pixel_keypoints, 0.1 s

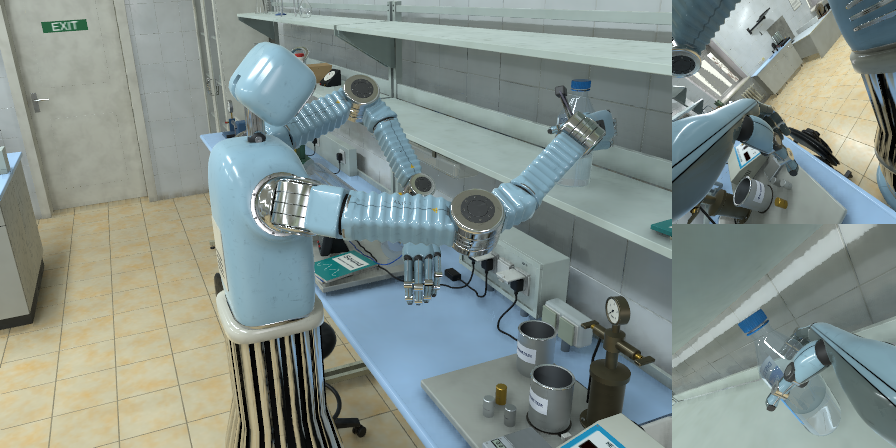R 537 -222 1375, -37 -2 93, 91 -22 36, 84, tips 16 38 129, 25 137 127, 7 139 127, -11 140 122, -28 136 107. L 176 151 1376, 5 93 37, 10 -37 92, 56, tips 16 -53 128, 25 -125 127, 6 -126 128, -11 -126 122, -27 -129 106. Camera 927, -5 -93 -37

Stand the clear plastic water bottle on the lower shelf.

R776344501719359503749351499t500508501i499490500m500493500r500498500l500500499 L576526500576587498576609503t501500500i500500500m500499500r499500500l500500500
